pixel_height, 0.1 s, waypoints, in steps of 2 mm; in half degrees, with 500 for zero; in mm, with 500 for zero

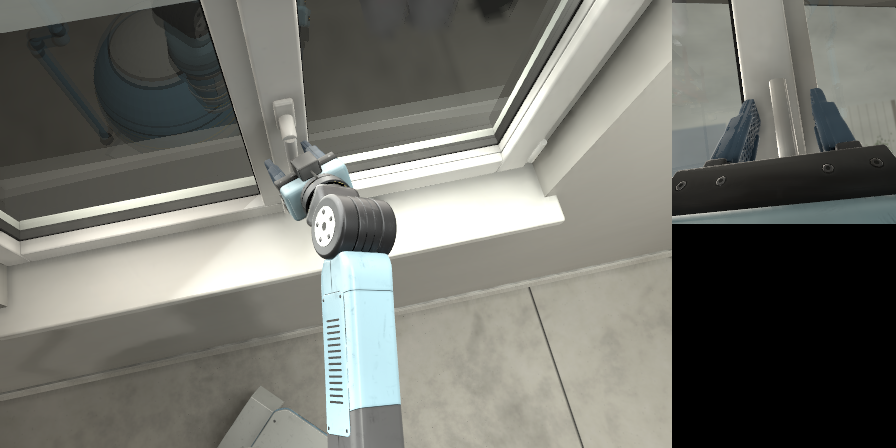R -66 795 387, -41 58 70, -86 0 -51, 53. Camera 2221, 0 94 34, 100 0 0

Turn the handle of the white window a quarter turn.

R291160713501500499469
